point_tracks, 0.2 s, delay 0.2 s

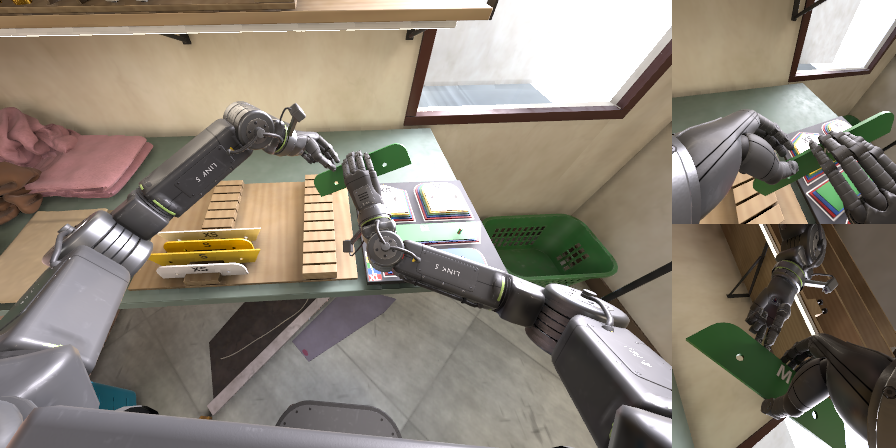R 47 -116 591, 8 -58 81, -49 -73 -48, 52, tips 13 7 105, 18 72 106, 3 72 105, -11 71 103, -23 69 91. L -7 -136 593, 71 59 39, -11 64 -76, 13, tips 12 -26 104, 20 -52 106, 5 -52 105, -8 -34 50, -18 -34 45. Base. Head 4 51. Camera 582, 0 -63 -78
0: (355.0, 198.4, 0.494)
1: (363.0, 184.1, 0.608)
2: (348.6, 157.7, 0.574)
3: (0.013, 0.007, 0.105)
4: (0.018, 0.072, 0.106)
5: (0.003, 0.072, 0.105)
6: (-0.011, 0.071, 0.103)
7: (-0.023, 0.069, 0.091)
10: (290.4, 123.4, 0.546)
11: (330.8, 166.0, 0.580)
12: (332.5, 159.2, 0.606)
13: (0.012, -0.026, 0.104)
14: (0.020, -0.052, 0.106)
15: (0.005, -0.052, 0.105)
16: (-0.008, -0.034, 0.050)
17: (-0.018, -0.034, 0.045)
base: (0.000, 0.000, 0.000)
head: (0.076, 0.890)

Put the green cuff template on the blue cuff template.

0: (362.6, 199.2, 0.490)
1: (367.2, 186.6, 0.605)
2: (356.7, 165.0, 0.581)
3: (0.012, 0.019, 0.104)
4: (0.018, 0.065, 0.106)
5: (0.003, 0.070, 0.105)
6: (-0.011, 0.070, 0.102)
10: (248.3, 122.5, 0.518)
11: (287.7, 171.4, 0.569)
12: (290.6, 163.2, 0.594)
14: (0.020, -0.053, 0.106)
16: (-0.008, -0.034, 0.055)
17: (-0.018, -0.033, 0.048)
head: (0.078, 0.890)
